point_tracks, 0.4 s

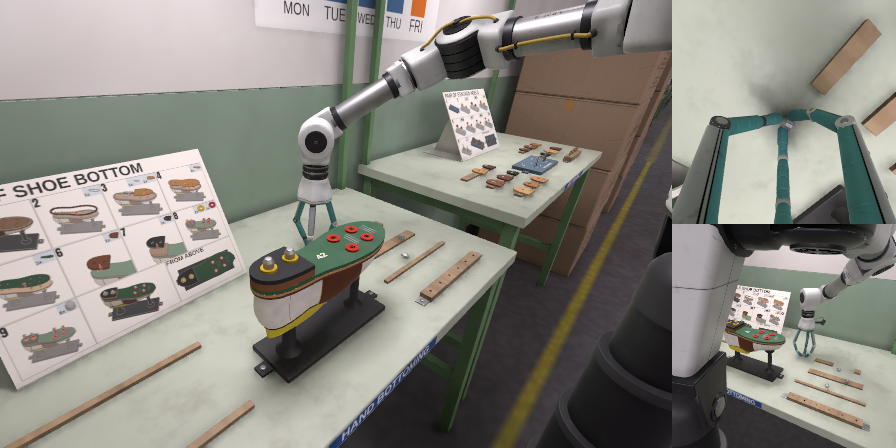R -58 70 896, -5 89 45, 82 30 -49, 11, tips 0 -9 198, 12 5 199, -13 5 199. Base. Camera 482, 5 -89 -45
0: (313.6, 207.7, 0.841)
1: (307.8, 248.1, 0.903)
2: (317.2, 252.1, 0.888)
3: (0.000, -0.009, 0.198)
4: (0.012, 0.005, 0.199)
5: (-0.013, 0.005, 0.199)
base: (0.000, 0.000, 0.000)

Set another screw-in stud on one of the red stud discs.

0: (313.8, 199.5, 0.832)
1: (309.5, 241.6, 0.891)
2: (315.8, 244.1, 0.882)
3: (0.000, -0.007, 0.198)
4: (0.004, 0.002, 0.197)
5: (-0.005, 0.003, 0.197)
